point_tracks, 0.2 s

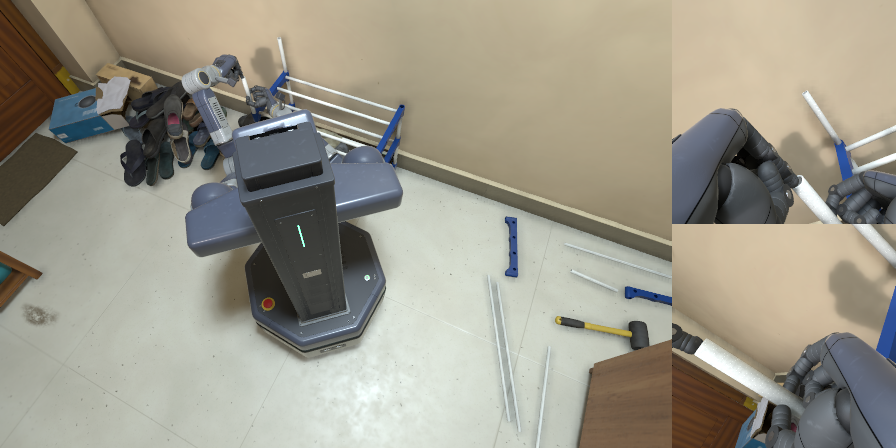R -352 -499 1525, -99 -7 9, 11 -86 49, 2, tips 18 35 106, 19 59 106, 6 45 62, -10 43 56, -22 42 51. L -350 -543 1435, 25 7 97, -22 98 -2, 0, tips 21 -44 81, 17 -48 124, 6 -44 74, -10 -40 66, -23 -38 60. Base. Camera 1586, -5 -48 -88
0: (274.7, 96.5, 1.514)
1: (244.0, 97.2, 1.520)
2: (245.3, 93.2, 1.531)
3: (0.018, 0.035, 0.106)
4: (0.019, 0.059, 0.106)
5: (0.006, 0.045, 0.062)
6: (-0.010, 0.043, 0.056)
7: (-0.022, 0.042, 0.051)
10: (222.2, 59.4, 1.319)
11: (238.9, 77.6, 1.435)
12: (240.1, 72.3, 1.435)
13: (0.021, -0.044, 0.081)
14: (0.017, -0.048, 0.124)
15: (0.006, -0.044, 0.074)
16: (-0.010, -0.040, 0.066)
17: (-0.023, -0.038, 0.060)
base: (0.000, 0.000, 0.000)

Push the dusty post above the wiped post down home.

0: (274.7, 96.5, 1.513)
1: (244.0, 96.9, 1.520)
2: (245.1, 93.3, 1.530)
3: (0.018, 0.034, 0.106)
4: (0.019, 0.058, 0.106)
5: (0.006, 0.044, 0.063)
10: (222.4, 60.2, 1.322)
11: (239.1, 78.4, 1.437)
12: (240.3, 73.1, 1.438)
14: (0.017, -0.049, 0.125)
17: (-0.023, -0.039, 0.061)
